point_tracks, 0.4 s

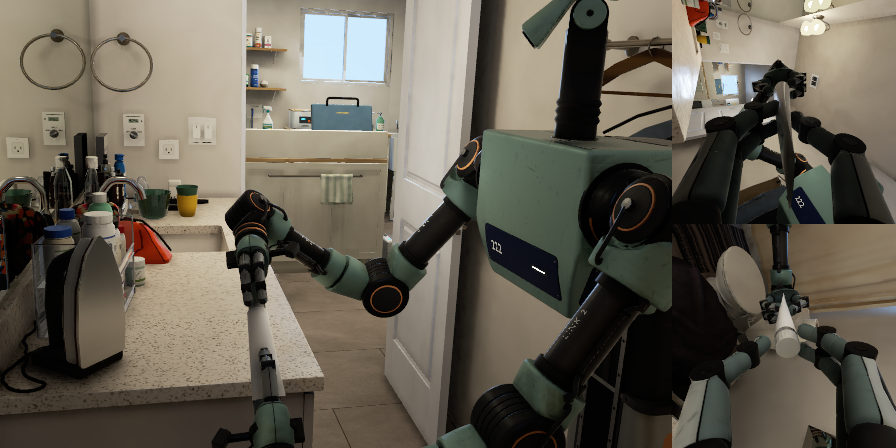R -129 134 1078, 15 65 -74, -5 -74 -67, 27, tips 0 -22 145, 12 22 147, -12 21 146. L -107 208 991, -18 -68 71, 9 -73 -68, 6, tips 0 12 145, 12 -11 146, -12 -10 147. Camera 551, 4 -97 -22
0: (251.7, 254.5, 1.167)
1: (257.9, 314.5, 1.094)
2: (254.1, 295.6, 1.062)
3: (0.000, -0.022, 0.145)
4: (0.012, 0.022, 0.147)
5: (-0.012, 0.021, 0.146)
10: (272.4, 434.3, 0.906)
11: (263.9, 356.6, 0.983)
12: (263.5, 366.6, 1.000)
13: (0.000, 0.012, 0.145)
14: (0.012, -0.011, 0.146)
15: (-0.012, -0.010, 0.147)

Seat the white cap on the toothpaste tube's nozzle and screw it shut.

0: (251.7, 252.8, 1.170)
1: (258.7, 316.8, 1.104)
2: (253.4, 289.2, 1.058)
3: (0.000, -0.033, 0.145)
4: (0.012, 0.032, 0.146)
5: (-0.012, 0.033, 0.146)
10: (272.5, 434.3, 0.906)
11: (263.9, 357.7, 0.984)
12: (263.6, 365.5, 0.998)
13: (0.000, -0.018, 0.126)
14: (0.012, 0.018, 0.129)
15: (-0.012, 0.015, 0.134)
